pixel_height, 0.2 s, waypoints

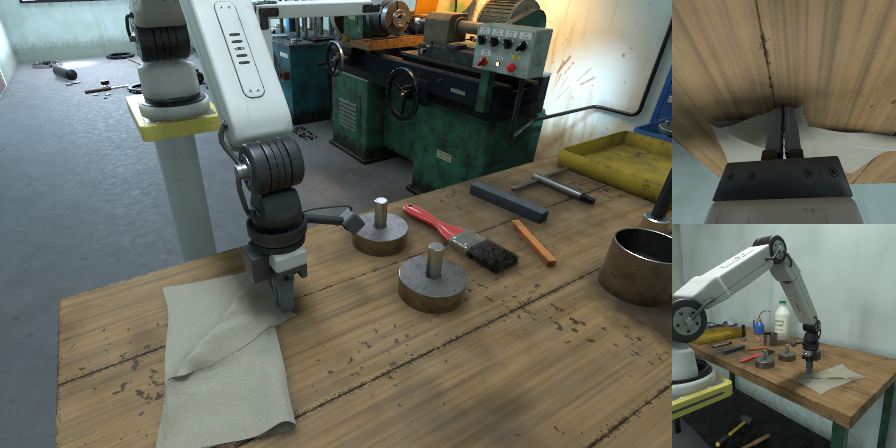R -71 365 415, 0 100 0, 52 0 -86, 2. Camera 379, -1 52 86, 100 1 0

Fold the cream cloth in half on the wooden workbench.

R288297012500500500504
